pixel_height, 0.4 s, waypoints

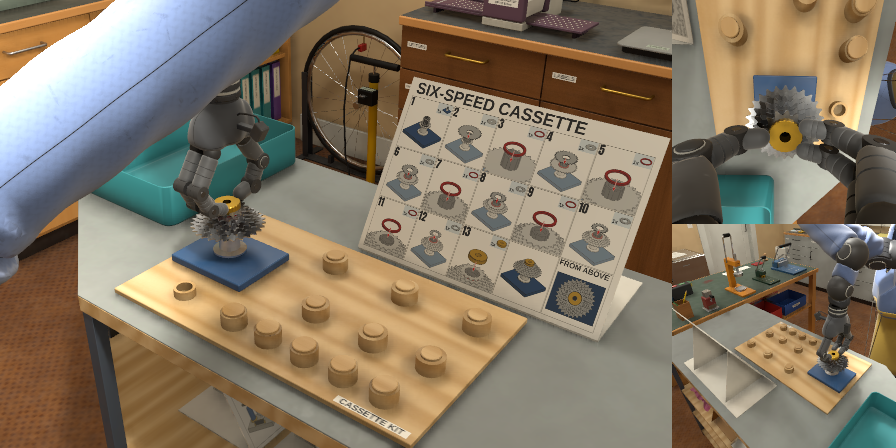R -164 576 1085, 0 100 -1, -64 0 -77, 32, tips 0 -28 158, 15 26 160, -15 26 160. Base. Camera 691, 0 49 87, 100 -1 0

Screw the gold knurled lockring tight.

R227204115500590499485t500503499i500495499m500496499 B500500500
